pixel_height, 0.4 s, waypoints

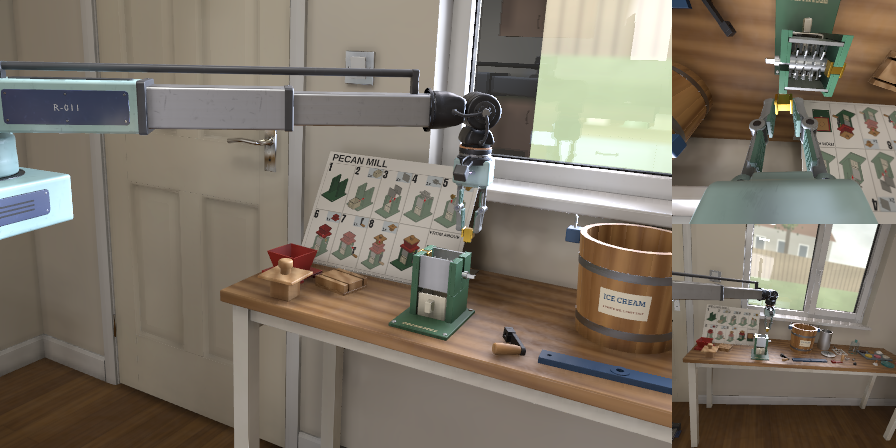R 282 343 1283, 0 100 0, -91 0 41, 22. Base. Camera 540, 1 26 96, 100 -3 0

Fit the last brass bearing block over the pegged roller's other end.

R461235180500512500490 B500500500
